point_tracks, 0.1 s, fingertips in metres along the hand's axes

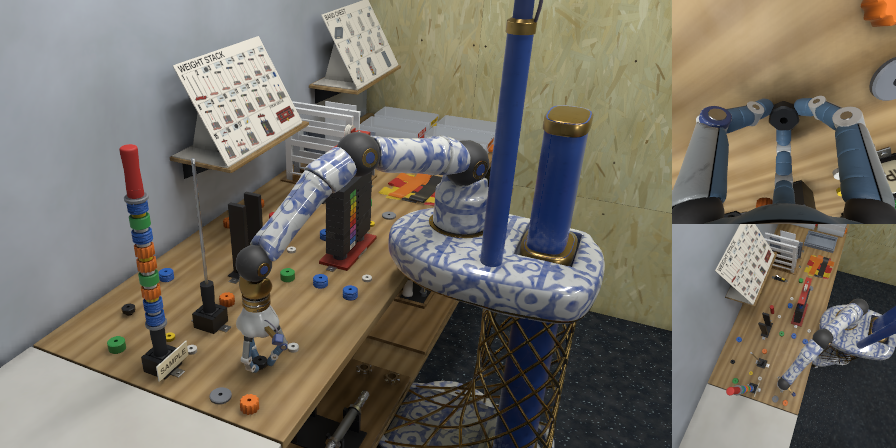R -169 303 1436, -1 89 46, -100 3 -6, 27, tips 0 -22 146, 19 10 146, -19 10 146. Base. Camera 955, 0 -89 -46
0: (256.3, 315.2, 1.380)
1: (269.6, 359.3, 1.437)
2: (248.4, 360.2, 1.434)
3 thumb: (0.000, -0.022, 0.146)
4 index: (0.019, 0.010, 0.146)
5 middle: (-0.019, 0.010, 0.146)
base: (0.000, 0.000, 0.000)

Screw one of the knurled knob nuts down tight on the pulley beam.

0: (256.5, 306.2, 1.373)
1: (266.5, 351.0, 1.429)
2: (252.0, 351.5, 1.427)
3 thumb: (0.000, -0.011, 0.141)
4 index: (0.003, 0.002, 0.138)
5 middle: (-0.003, 0.002, 0.138)
